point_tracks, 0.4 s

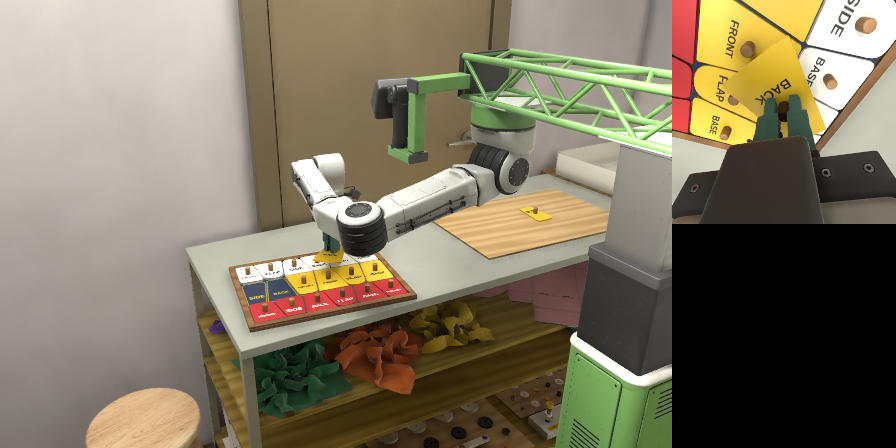R -11 63 1591, 3 92 40, -78 -23 59, 12. Base. Camera 762, -3 -92 -39
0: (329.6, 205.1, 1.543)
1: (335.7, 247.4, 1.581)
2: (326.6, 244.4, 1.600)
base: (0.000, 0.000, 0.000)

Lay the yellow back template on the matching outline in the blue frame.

0: (300.0, 214.6, 1.493)
1: (305.7, 257.0, 1.537)
2: (298.8, 256.0, 1.544)
